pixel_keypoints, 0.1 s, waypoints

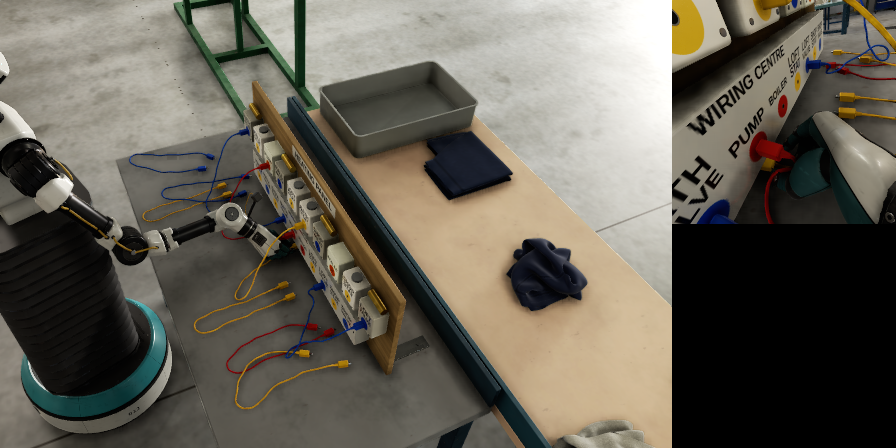R -149 72 1978, 60 22 77, 50 64 -58, 9, tips 15 30 124, 15 65 125, 6 43 74, -10 40 66, -21 39 59. Base. Camera 1506, 4 -69 -72

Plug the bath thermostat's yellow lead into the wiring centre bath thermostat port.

R427522503452530501454536504t500504500i501495500m500500501r500500501l500500500 B500500500
